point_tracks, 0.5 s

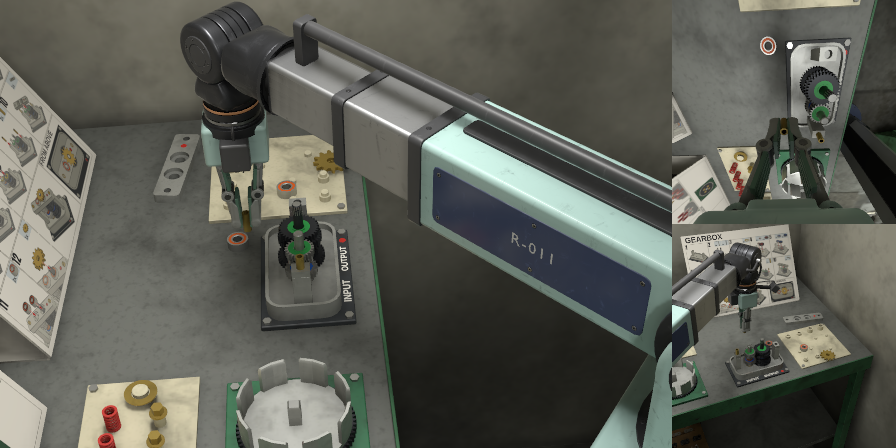R -107 -14 1313, 5 78 62, 100 -7 1, 8. Base. Camera 934, -5 -78 -62
0: (233.9, 126.5, 1.239)
1: (232.7, 211.9, 1.313)
2: (256.6, 210.1, 1.313)
base: (0.000, 0.000, 0.000)

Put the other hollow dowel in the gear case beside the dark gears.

0: (284.5, 94.7, 1.307)
1: (284.4, 177.2, 1.382)
2: (300.4, 176.0, 1.382)
